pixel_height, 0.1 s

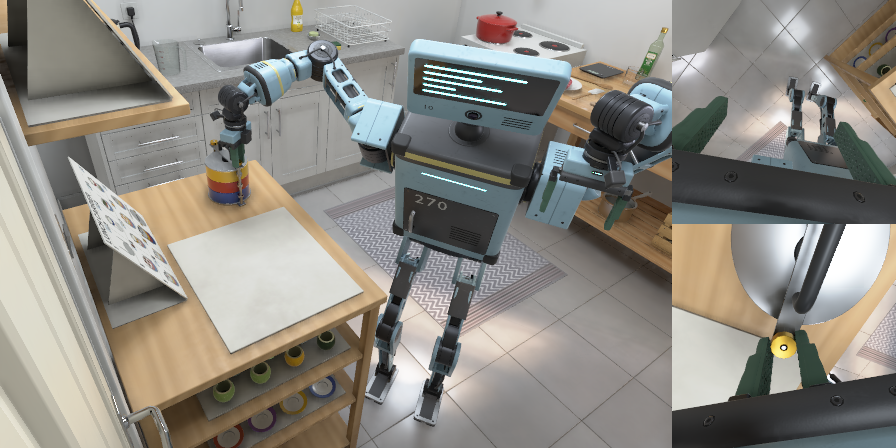R -266 798 1323, 0 100 0, 35 0 94, 24. L 505 535 753, 0 100 0, -91 0 41, 110. Base. Camera 970, 4 62 79, 100 -6 0

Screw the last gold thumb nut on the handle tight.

R237160172500555501476 L575213435 B500500500
